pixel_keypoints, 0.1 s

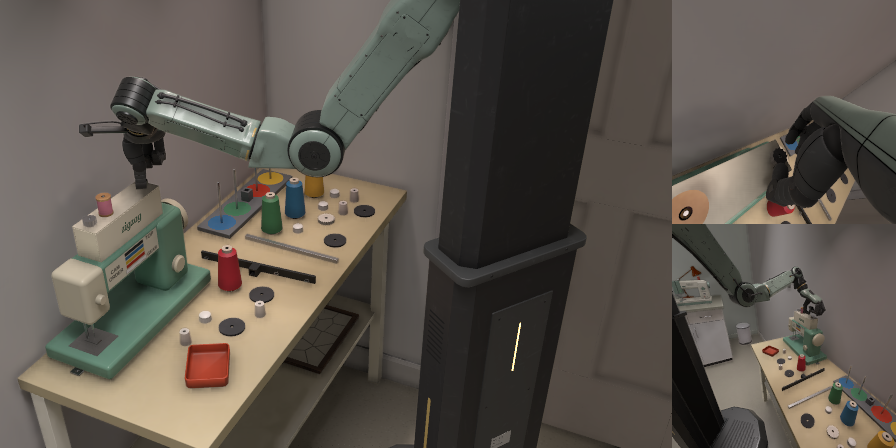R -405 -94 1631, 0 84 54, -16 -53 83, 21, tips 22 28 128, 23 84 130, 8 52 90, -13 48 80. Base. Camera 1102, 0 -84 -54

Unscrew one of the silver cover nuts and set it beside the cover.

R301364505308448503309432506t500501500i500501501m500500499r500500499 B500500500
